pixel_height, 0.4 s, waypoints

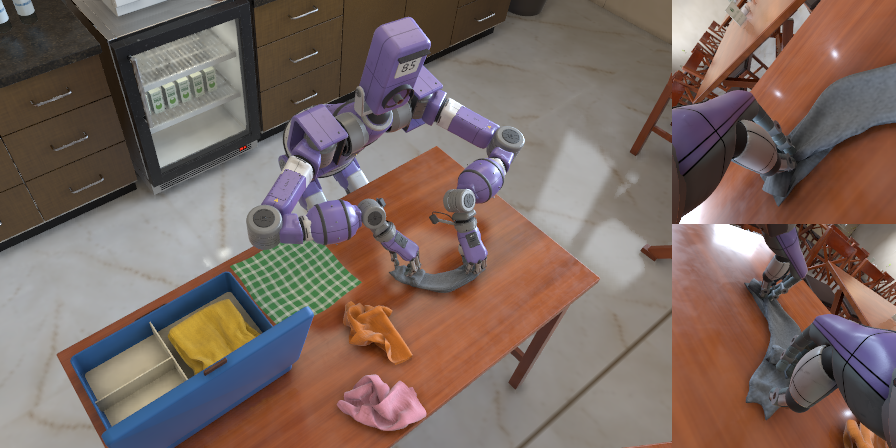R 245 1438 1055, 3 100 -1, 93 -3 -37, 23, tips 15 28 124, 21 66 125, 4 66 125, -13 66 122. L 445 1464 1063, 14 99 2, -36 3 93, 0, tips 15 -38 125, 22 -51 126, 4 -52 126, -13 -50 122. Base. Camera 1486, 3 77 64, 100 -3 0

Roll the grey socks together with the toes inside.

R401266032500500500499t500500500i500500500m501499500r500500500 L467267024500500500532t500515499i499481500m500482499r500481499
